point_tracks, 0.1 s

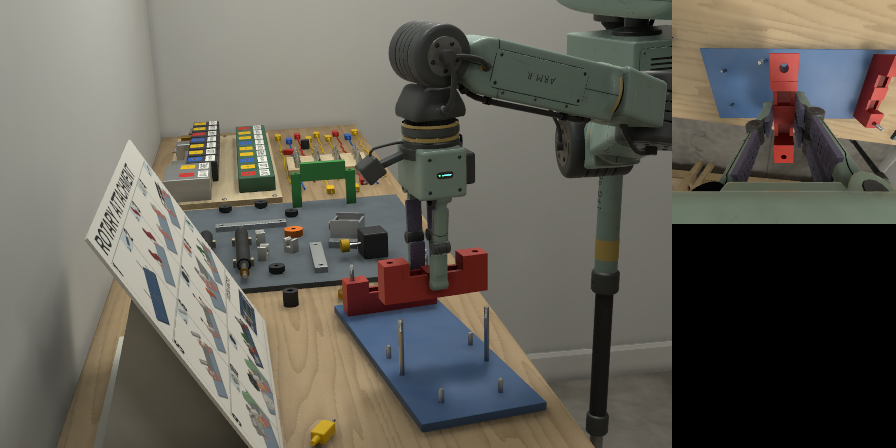R 111 52 1068, 5 96 29, -26 -27 93, 24. Base. Camera 483, -5 -96 -29
0: (430.0, 166.3, 1.034)
1: (438.8, 274.0, 1.048)
2: (425.3, 262.1, 1.089)
base: (0.000, 0.000, 0.000)

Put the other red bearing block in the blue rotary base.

0: (436.7, 173.0, 1.017)
1: (444.1, 281.0, 1.035)
2: (432.8, 271.2, 1.067)
